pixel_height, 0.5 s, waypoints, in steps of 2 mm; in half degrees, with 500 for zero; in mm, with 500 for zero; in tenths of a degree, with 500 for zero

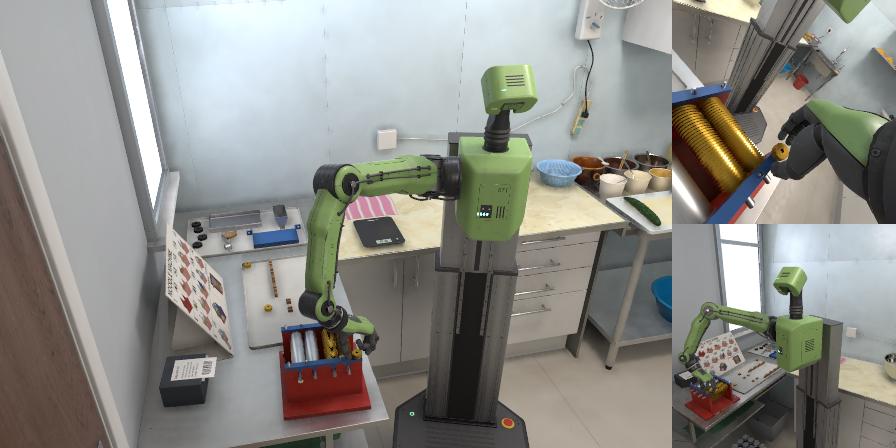R 23 972 1061, 4 100 -5, 88 -1 47, 36, tips 15 21 125, 23 72 125, 6 72 125, -10 40 66. Base. Camera 1973, -2 49 87, 100 3 0

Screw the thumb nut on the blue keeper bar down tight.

R355351501494491495485t500508500i500491500m500492500r500500500 B500500500
